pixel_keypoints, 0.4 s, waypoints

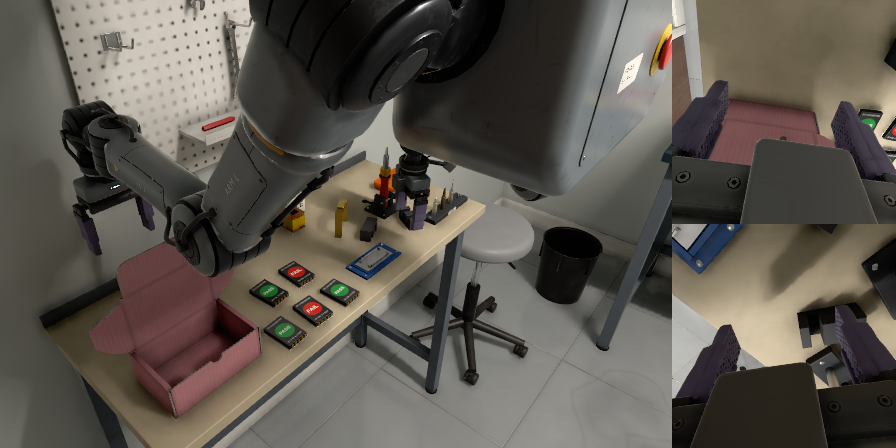R 181 -24 1256, 0 83 55, -31 -53 79, 87. L -389 18 921, 0 83 55, 66 -41 63, 94. Base. Camera 732, 0 -83 -55

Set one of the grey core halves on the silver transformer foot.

R576406533582483535565455528 L270426500 B500500500
